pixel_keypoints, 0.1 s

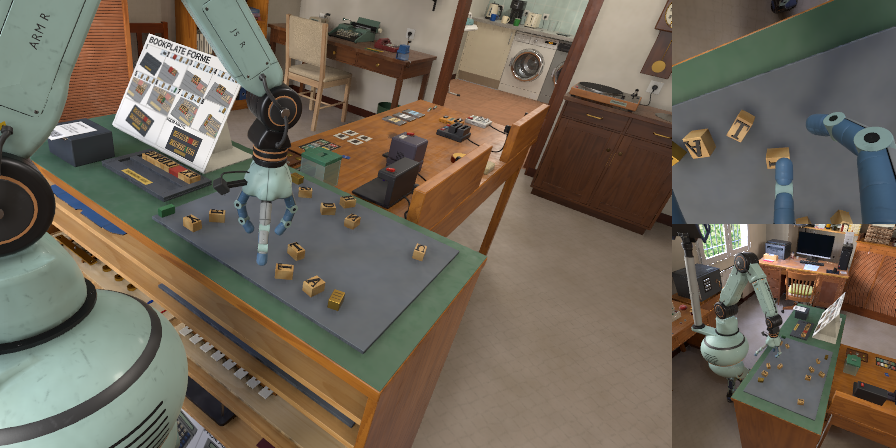R -138 15 855, -15 84 52, -9 -54 84, 100, tips 0 -111 126, 27 16 146, -27 16 147. Base. Camera 1412, 14 -85 -51

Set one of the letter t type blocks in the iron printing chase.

R450450466441565461446508473t500500500i500500500m500500500
